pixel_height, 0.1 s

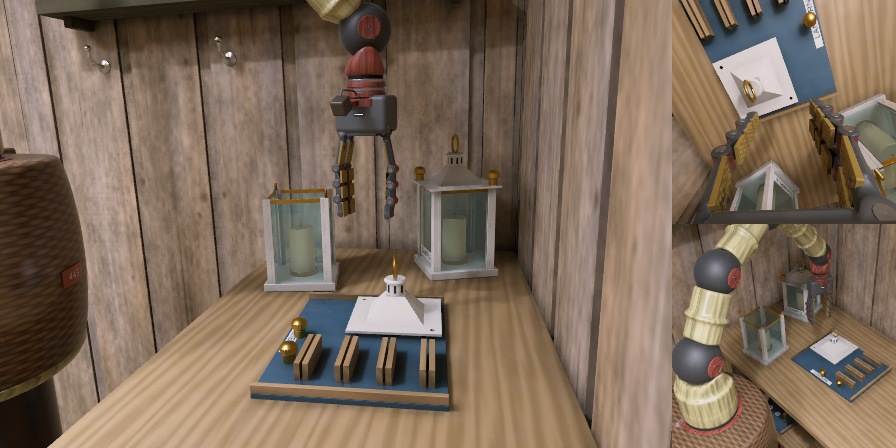R 46 167 864, -1 100 0, -88 -1 48, 65. Base. Camera 365, -1 22 97, 100 4 0

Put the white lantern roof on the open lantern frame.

R380215184500480499500 B500500500
